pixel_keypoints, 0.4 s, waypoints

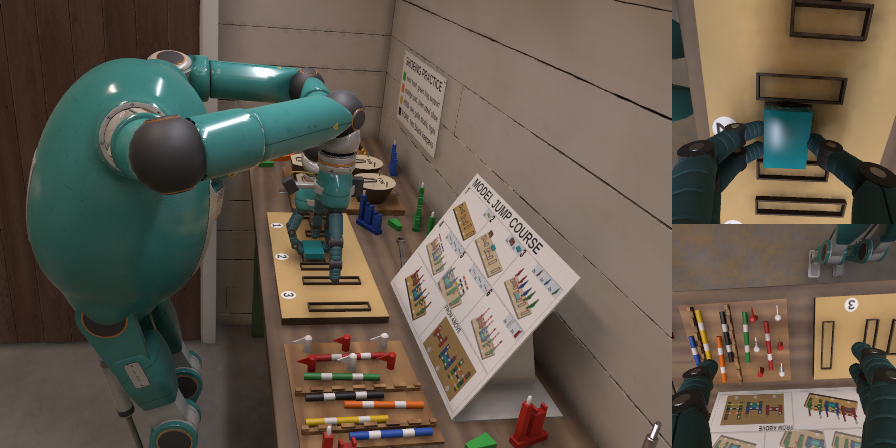R -13 45 1042, -9 90 42, -16 -43 89, 126, tips 0 -75 146, 12 74 147, -12 74 147. L -53 48 1389, -8 90 42, 98 0 18, 39, tips 0 30 145, 12 -26 146, -12 -26 147. Base. Camera 685, 9 -90 -42

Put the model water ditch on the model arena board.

R498439500t500500500i500500500m500500500 L479459501485532499466533501t500488497i500511497m500512497 B500500500
